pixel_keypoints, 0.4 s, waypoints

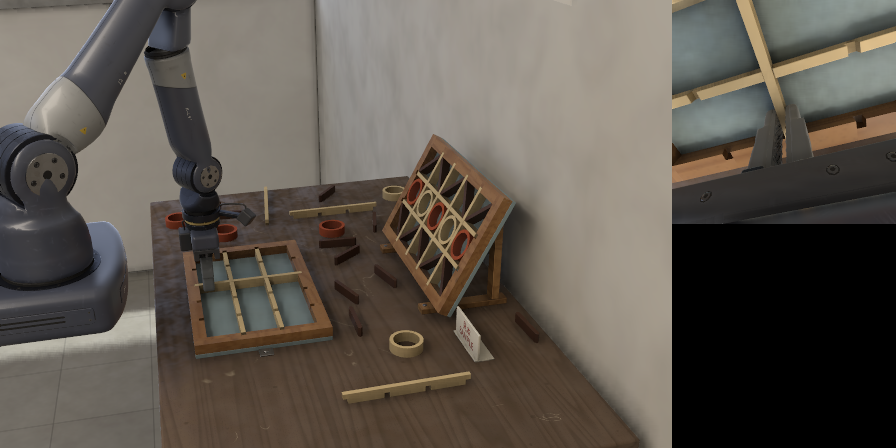R -242 111 1558, 3 91 40, 22 39 -89, 7. Base. Camera 755, -2 -91 -41

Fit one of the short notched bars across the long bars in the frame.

R367499500372579504373593496 B500500500
